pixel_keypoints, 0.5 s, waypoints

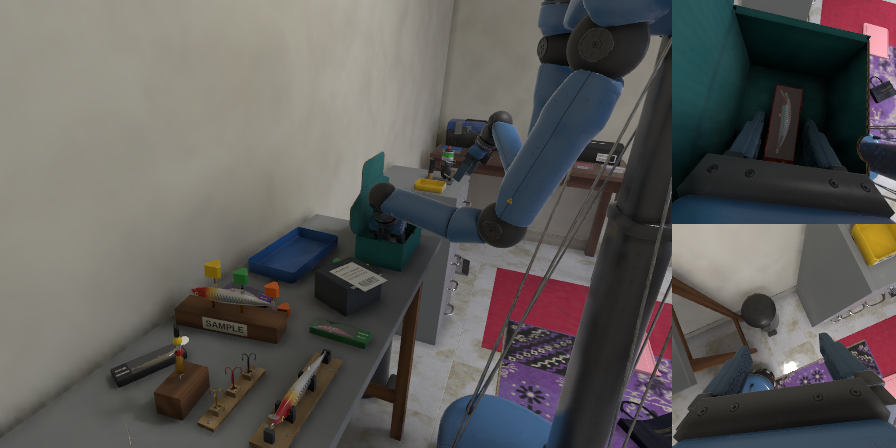R 463 -183 1580, -36 69 63, 62 -33 71, 94. L 163 57 1298, 19 57 80, 92 19 -36, 54. Base. Camera 1402, 4 -93 -38

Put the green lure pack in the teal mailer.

R644384500619429500632418500 L551459477568499478544492479 B501501500
